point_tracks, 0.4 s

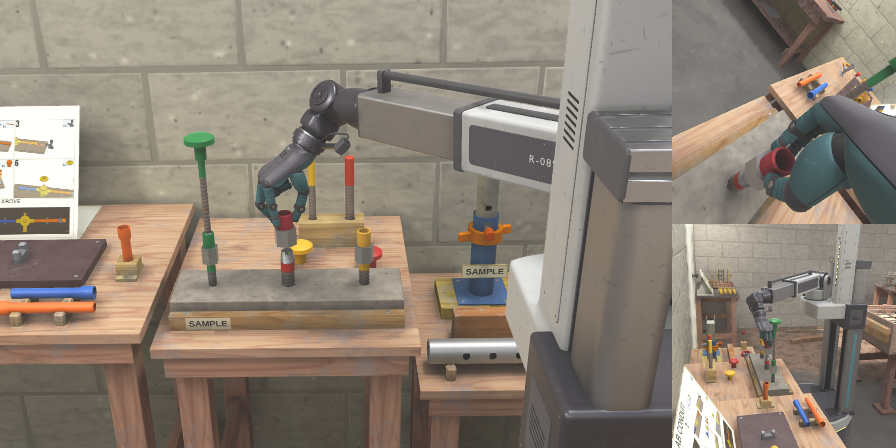R -98 -12 1461, 3 91 42, -94 17 -29, 22, tips 15 26 122, 25 63 123, 6 63 123, -8 29 64, -17 31 57. Base. Camera 1566, -2 -90 -43
0: (278.1, 155.4, 1.410)
1: (292.9, 214.5, 1.467)
2: (271.2, 218.2, 1.455)
3: (0.015, 0.026, 0.122)
4: (0.025, 0.063, 0.123)
5: (0.006, 0.063, 0.123)
6: (-0.008, 0.029, 0.064)
7: (-0.017, 0.031, 0.057)
base: (0.000, 0.000, 0.000)

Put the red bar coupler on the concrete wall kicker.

0: (279.4, 160.6, 1.415)
1: (290.4, 220.0, 1.469)
2: (276.2, 222.5, 1.461)
3: (0.018, 0.046, 0.116)
4: (0.023, 0.053, 0.120)
5: (0.006, 0.053, 0.119)
6: (-0.009, 0.029, 0.062)
7: (-0.016, 0.031, 0.058)
